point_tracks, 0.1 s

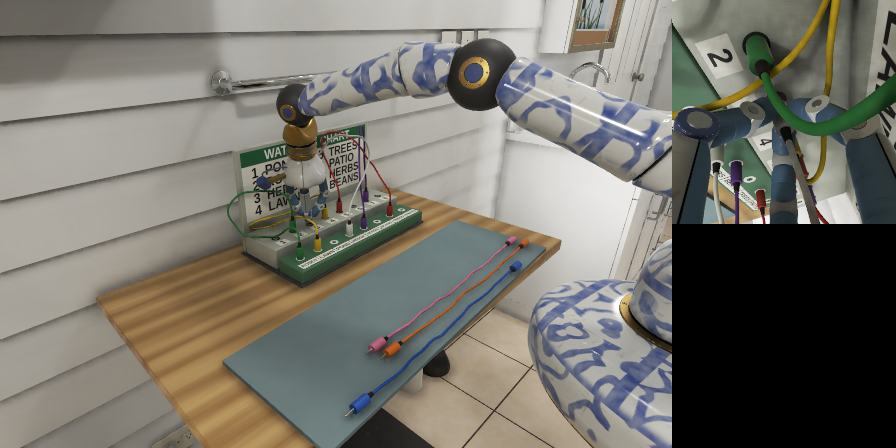R -61 -24 927, 4 77 64, -3 -64 77, 8, tips 0 -14 146, 9 5 146, -11 6 146. Base. Camera 446, -1 -91 -42
0: (302.5, 165.4, 0.850)
1: (307.3, 216.1, 0.916)
2: (307.5, 208.1, 0.938)
3: (0.000, -0.014, 0.146)
4: (0.009, 0.005, 0.146)
5: (-0.011, 0.006, 0.146)
base: (0.000, 0.000, 0.000)

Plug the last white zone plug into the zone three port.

0: (302.6, 170.8, 0.855)
1: (307.4, 222.0, 0.918)
2: (307.7, 211.6, 0.946)
3: (0.000, 0.008, 0.133)
4: (-0.018, -0.011, 0.124)
5: (0.017, -0.010, 0.124)
